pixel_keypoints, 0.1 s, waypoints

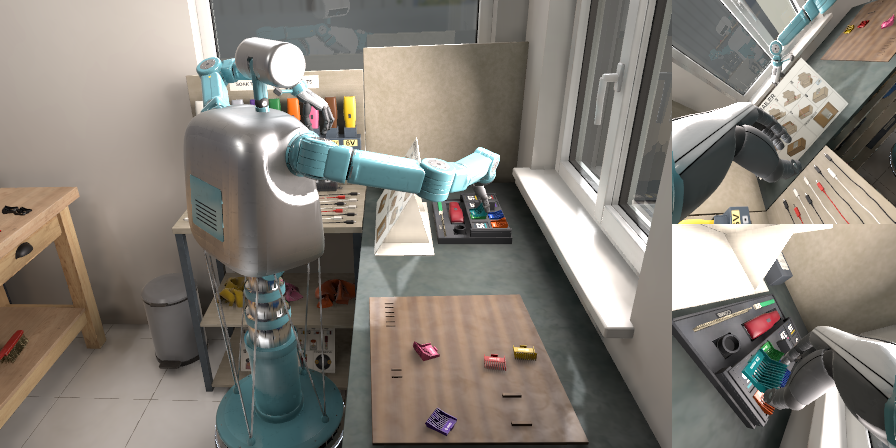R 481 -62 1793, 34 84 43, -5 -44 90, 27, tips 15 17 124, 15 74 126, 6 44 63. L -62 -321 1876, 5 90 44, -97 -6 25, 30, tips 15 -24 125, 21 -69 125, 4 -69 125. Base. Camera 878, -5 -90 -44

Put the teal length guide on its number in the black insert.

R639433517650484519648478511t500508499i501491499m500500500 L478306500473358501489358499t500501500i500501500m500500500 B500500500
